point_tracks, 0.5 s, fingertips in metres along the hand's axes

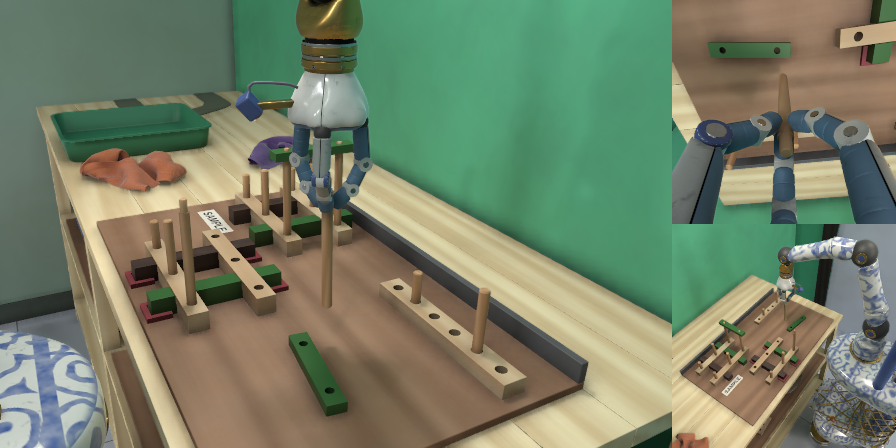R -10 -30 715, -2 92 40, 16 -40 90, 6, tips 0 -10 145, 11 6 146, -10 5 146. Base. Camera 472, 2 -92 -40
0: (327.9, 94.9, 0.667)
1: (324.8, 201.4, 0.703)
2: (328.7, 193.4, 0.727)
3 thumb: (0.000, -0.010, 0.145)
4 index: (0.011, 0.006, 0.146)
5 middle: (-0.010, 0.005, 0.146)
base: (0.000, 0.000, 0.000)

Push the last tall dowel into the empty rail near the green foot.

0: (262.4, 82.0, 0.735)
1: (262.2, 182.1, 0.763)
2: (267.5, 170.8, 0.803)
3 thumb: (0.000, 0.013, 0.130)
4 index: (-0.020, -0.011, 0.120)
5 middle: (0.020, -0.012, 0.121)
base: (0.000, 0.000, 0.001)
